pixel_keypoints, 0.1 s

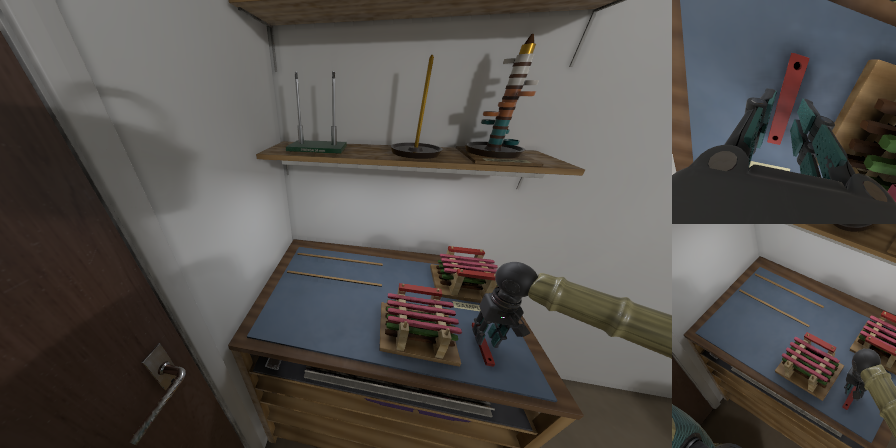R 460 340 685, 1 87 50, -98 -10 19, 32. Base. Camera 694, 0 -86 -51

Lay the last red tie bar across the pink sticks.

R660630513655671513637666512 B500500500
